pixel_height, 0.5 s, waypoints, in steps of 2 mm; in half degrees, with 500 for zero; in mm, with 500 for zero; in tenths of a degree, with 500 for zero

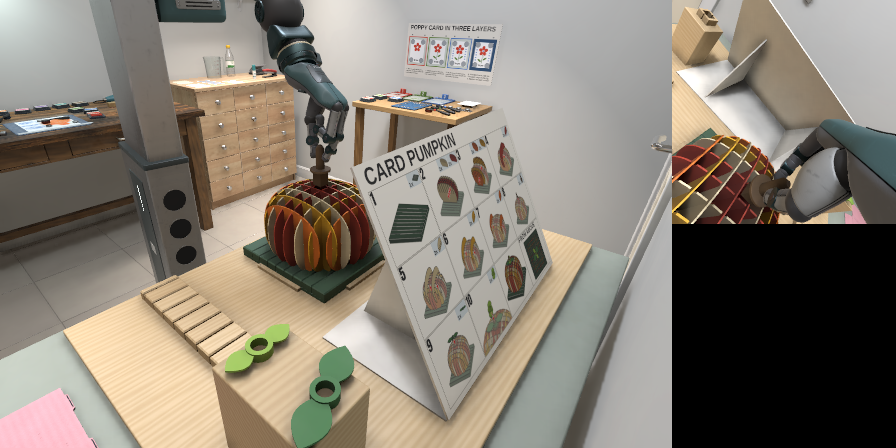R -23 195 617, -11 99 -12, 73 0 -68, 3, tips 15 34 124, 16 59 125, 7 45 65. Base. Camera 1246, 1 47 88, 100 -1 0

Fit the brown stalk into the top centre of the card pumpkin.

R320156521500500500497t501506498i501493498m500500500 B500500500
